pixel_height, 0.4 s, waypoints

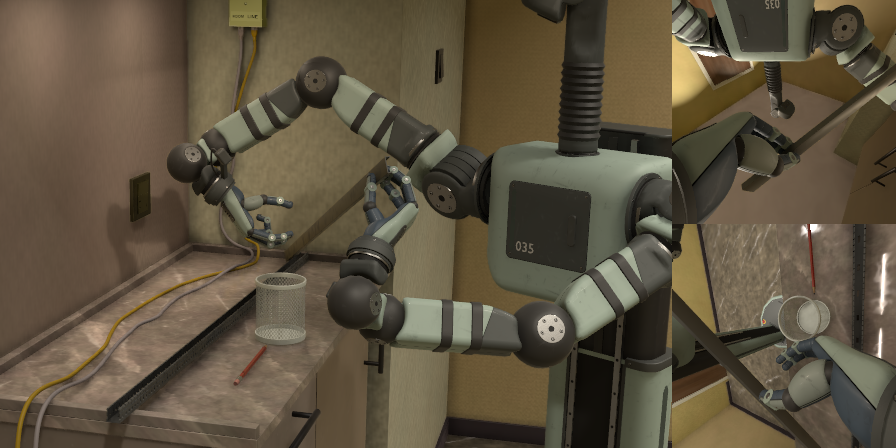R -79 414 1895, 98 6 21, 2 93 -36, 40, tips 13 13 105, 20 65 106, 6 65 105, -9 34 55. L 65 268 1509, -33 -74 59, -94 17 -30, 0, tips 13 -32 104, 17 -43 106, 3 -43 104, -10 -45 102. Camera 609, 0 22 98, 100 -2 0

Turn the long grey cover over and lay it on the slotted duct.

R285219195500500500501t500500500i500500500m500500500r500500500 L378177342497505512500t500490496i499506498m500500500r500503498
